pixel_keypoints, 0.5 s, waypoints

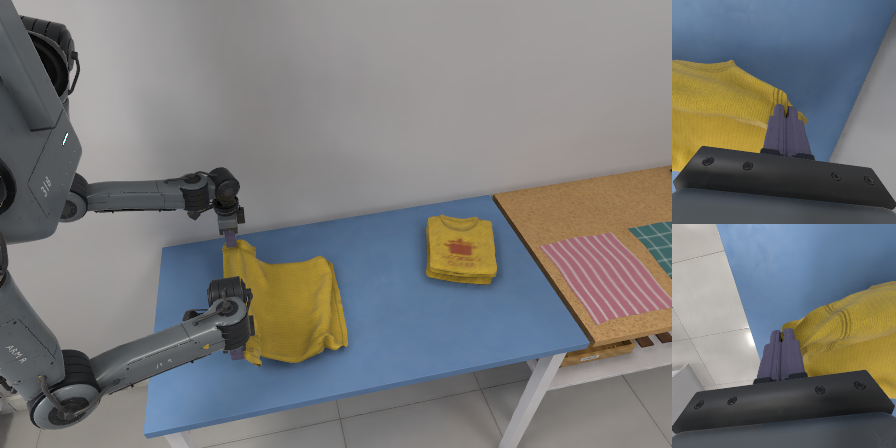R -229 298 1106, -5 74 67, -19 -67 72, 4. L -302 51 1376, -4 74 67, -19 -67 72, 4. Base. Camera 1895, -4 -73 -68

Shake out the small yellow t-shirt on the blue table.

R375653497379704499380694494 L374485499378528496378534501 B500500500
